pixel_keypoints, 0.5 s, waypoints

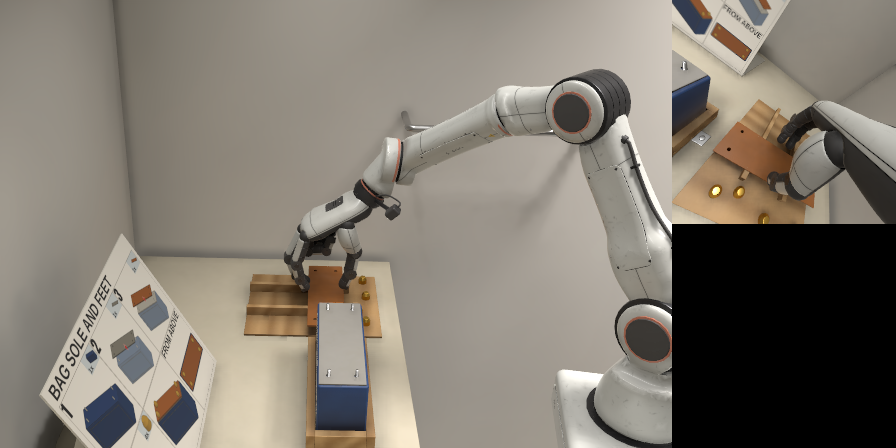R -23 115 1570, -4 89 45, -100 -3 -3, 58, tips 21 27 177, 33 106 178, 9 106 178, -14 57 94, -30 55 85. Base. Camera 862, 4 -89 -45

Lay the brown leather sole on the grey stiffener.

R489516504507594504467592504t499500500r500500500l500500500 B500500500
